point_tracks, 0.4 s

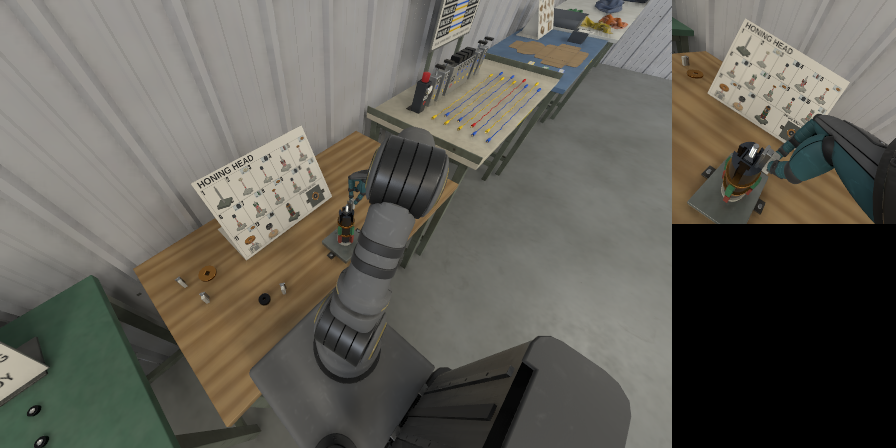R 53 -75 752, -19 77 61, -71 -54 46, 1, tips 14 28 105, 14 46 106, 6 37 54. Base. Camera 760, 0 -61 -80
0: (362.6, 161.8, 0.679)
1: (354.9, 199.8, 0.747)
2: (349.8, 196.4, 0.757)
3: (0.014, 0.028, 0.105)
4: (0.014, 0.046, 0.106)
5: (0.006, 0.037, 0.054)
base: (0.000, 0.000, 0.000)

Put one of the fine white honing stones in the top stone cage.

0: (363.2, 168.0, 0.692)
1: (354.8, 204.1, 0.763)
2: (350.0, 200.8, 0.772)
3: (0.014, 0.039, 0.102)
4: (0.015, 0.037, 0.104)
5: (0.006, 0.037, 0.053)
